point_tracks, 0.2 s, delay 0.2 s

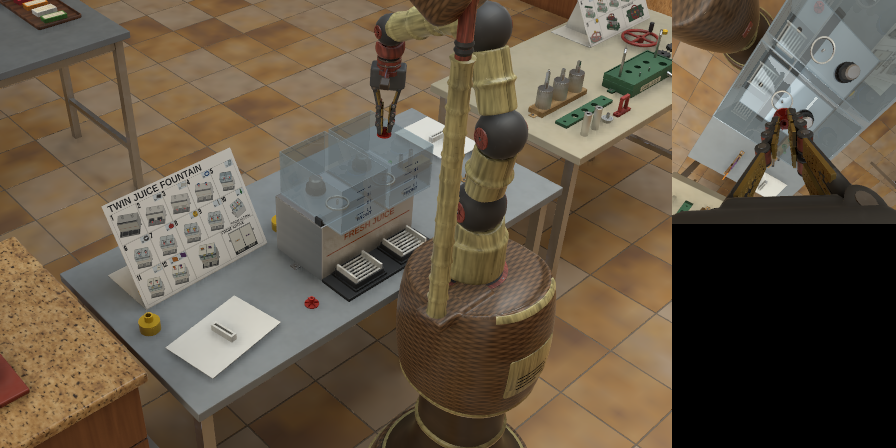R 133 -269 2382, -2 80 60, -99 -10 9, 12. Base. Camera 1616, 1 -79 -61
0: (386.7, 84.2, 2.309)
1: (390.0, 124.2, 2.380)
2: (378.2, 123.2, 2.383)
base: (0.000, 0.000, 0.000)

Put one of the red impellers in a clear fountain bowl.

0: (385.8, 114.7, 2.367)
1: (388.5, 152.6, 2.438)
2: (378.8, 151.8, 2.441)
